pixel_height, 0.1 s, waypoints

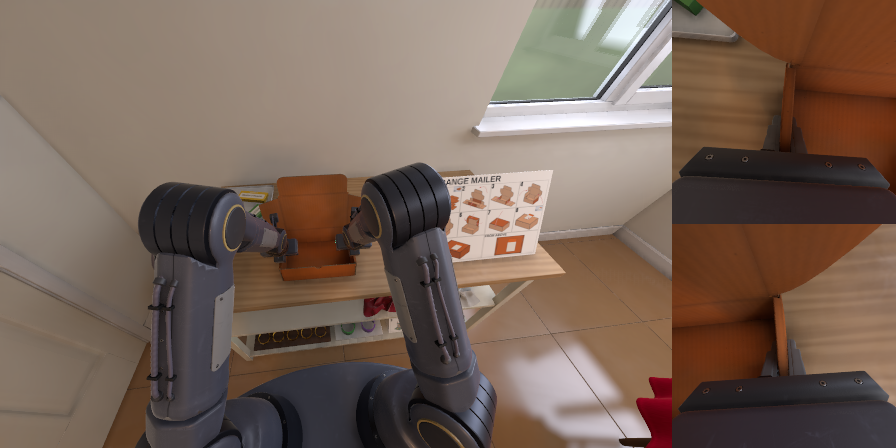R 52 649 502, -4 88 48, 100 0 8, 10. L -182 655 475, -4 89 45, 100 0 9, 9. Base. Head -8 47. Camera 677, 0 73 69, 100 0 0

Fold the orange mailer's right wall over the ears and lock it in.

R348248010499500501498 L284252020501501500491 B500501500
